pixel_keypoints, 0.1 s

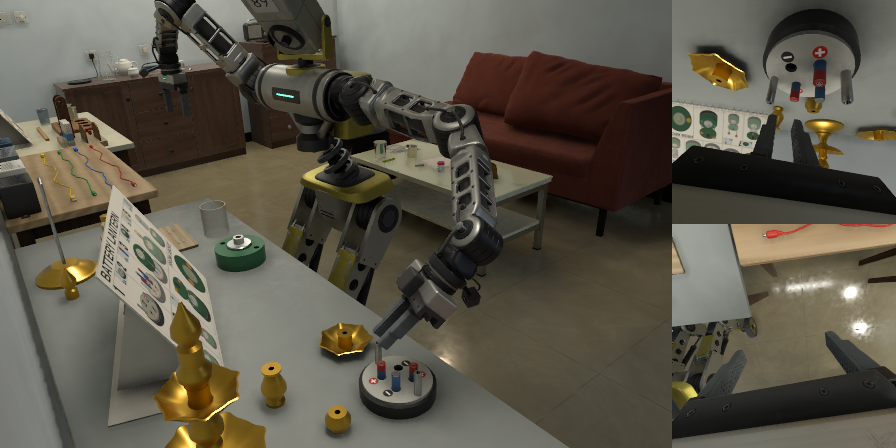R -523 -375 1754, 6 91 41, -66 -27 70, 110. L 77 177 848, -66 73 20, 15 38 -91, 22. Base. Camera 614, -6 -91 -41

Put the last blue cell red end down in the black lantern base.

R336274500 L586550531535632535533614535 B500500500
